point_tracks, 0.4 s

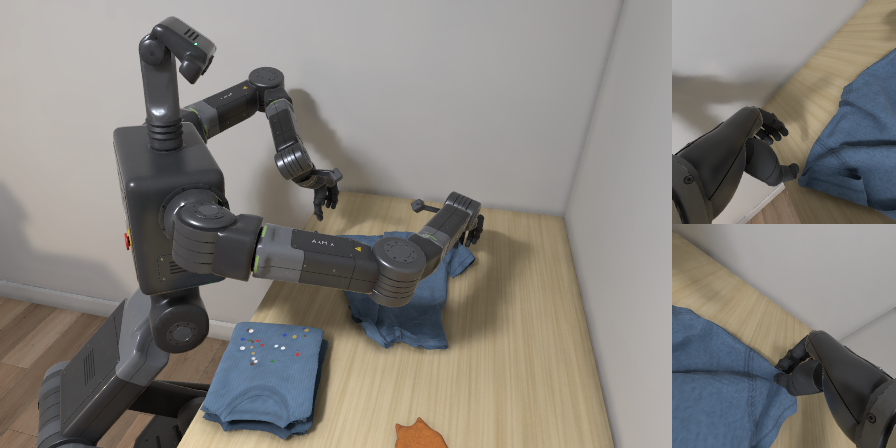R 314 46 1316, 7 74 67, 38 -64 67, 0, tips 16 39 125, 22 51 126, 6 49 126, -13 47 121, -28 49 109. L -27 -37 1356, 6 82 57, -46 53 -72, 47, tips 15 -16 124, 21 -78 126, 4 -78 125, -13 -78 122, -28 -80 109. Base. Camera 791, -1 -84 -54
0: (460.1, 205.4, 1.236)
1: (455.0, 243.3, 1.309)
2: (456.7, 238.2, 1.323)
3: (0.016, 0.039, 0.125)
4: (0.022, 0.051, 0.126)
5: (0.006, 0.049, 0.126)
6: (-0.013, 0.047, 0.121)
7: (-0.028, 0.049, 0.109)
10: (321.9, 169.6, 1.287)
11: (319.0, 215.6, 1.332)
12: (330.9, 202.8, 1.380)
13: (0.015, -0.016, 0.124)
14: (0.021, -0.078, 0.126)
15: (0.004, -0.078, 0.125)
16: (-0.013, -0.078, 0.122)
17: (-0.028, -0.080, 0.109)
base: (0.000, 0.000, 0.000)

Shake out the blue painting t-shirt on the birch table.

0: (459.8, 205.6, 1.237)
1: (454.8, 243.5, 1.310)
2: (456.5, 238.4, 1.323)
3: (0.021, 0.078, 0.103)
4: (0.019, 0.029, 0.116)
5: (0.005, 0.037, 0.119)
7: (-0.027, 0.049, 0.109)
10: (325.1, 168.7, 1.287)
11: (321.5, 214.6, 1.332)
12: (332.6, 201.7, 1.381)
15: (0.004, -0.078, 0.126)
16: (-0.013, -0.078, 0.121)
17: (-0.027, -0.080, 0.109)
